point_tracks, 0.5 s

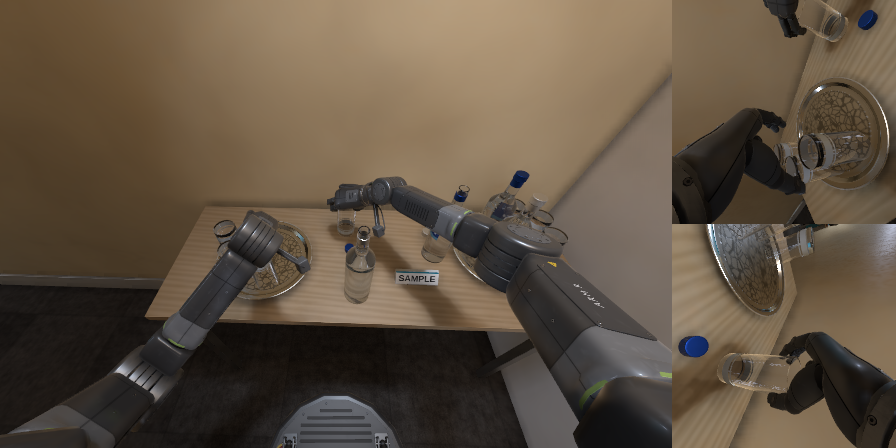R 36 -54 824, 4 10 99, -100 -5 5, 56, tips 15 12 124, 24 83 125, 6 82 125, -10 40 63, -21 39 57. L -204 50 639, -54 45 71, -24 72 -65, 90, tips 15 6 124, 24 -99 126, 6 -100 126, -10 -40 66, -21 -39 60. Base. Head 0 47. Camera 698, 0 -67 -74
0: (345.9, 199.4, 0.705)
1: (357.5, 207.0, 0.823)
2: (334.3, 205.8, 0.826)
3: (0.015, 0.012, 0.124)
4: (0.024, 0.083, 0.125)
5: (0.006, 0.082, 0.125)
6: (-0.010, 0.040, 0.063)
7: (-0.021, 0.039, 0.057)
10: (271.8, 220.9, 0.554)
11: (244.3, 260.2, 0.604)
12: (263.7, 226.6, 0.675)
13: (0.015, 0.006, 0.124)
14: (0.024, -0.099, 0.126)
15: (0.006, -0.100, 0.126)
16: (-0.010, -0.040, 0.066)
17: (-0.021, -0.039, 0.060)
base: (0.000, 0.000, 0.000)
head: (-0.001, 0.821)

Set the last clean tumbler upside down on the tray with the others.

0: (350.5, 187.9, 0.665)
1: (355.9, 199.9, 0.785)
2: (336.5, 196.8, 0.783)
3: (0.019, 0.060, 0.109)
4: (0.022, 0.056, 0.120)
5: (0.005, 0.057, 0.118)
6: (-0.010, 0.040, 0.058)
7: (-0.021, 0.039, 0.054)
10: (262.4, 213.2, 0.535)
11: (248.1, 254.1, 0.607)
12: (267.9, 218.3, 0.664)
head: (0.000, 0.820)
